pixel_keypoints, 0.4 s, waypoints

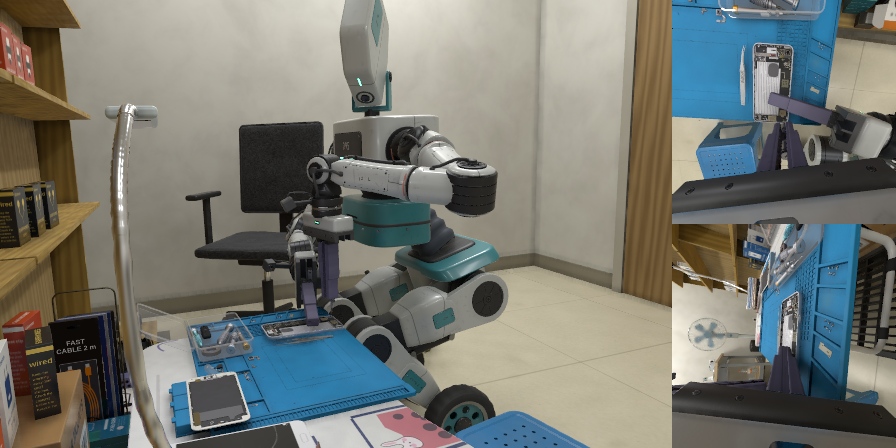R -49 197 1041, 15 48 -86, -2 88 48, 0. L -13 144 1068, 3 99 16, -54 -12 83, 9. Camera 373, -3 -99 -16

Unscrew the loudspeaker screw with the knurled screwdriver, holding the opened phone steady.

R470590500476635500476646501 L491518500489599495496602505
